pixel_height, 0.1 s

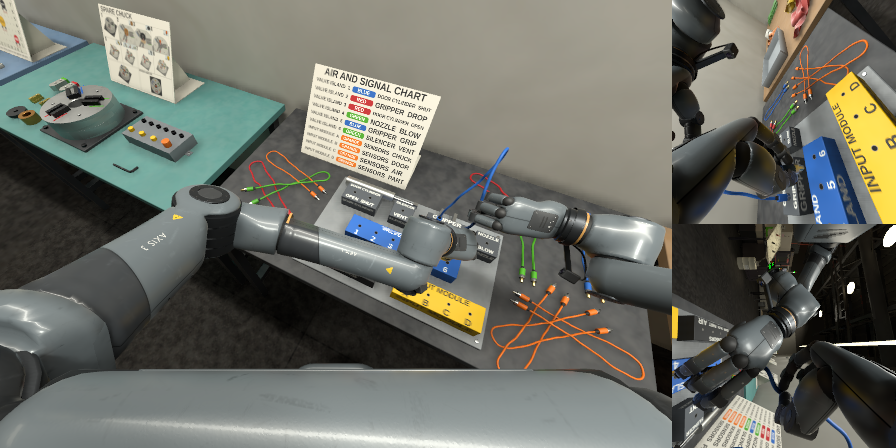R 293 446 324, -36 54 76, -91 -38 -16, 0, tips 17 36 108, 24 52 109, 6 45 64, -14 43 56. L 263 570 291, 5 89 46, -100 3 5, 6, tips 19 -36 124, 25 -60 125, 6 -56 124, -15 -74 121. Base. Head 0 57. Camera 714, 0 84 54, 100 0 0

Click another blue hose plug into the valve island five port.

R481233224500527500500t501507497i500494496m500500500r500499501 L436250123510491504494t500482494i500505499m500512493r500500500 B500500500
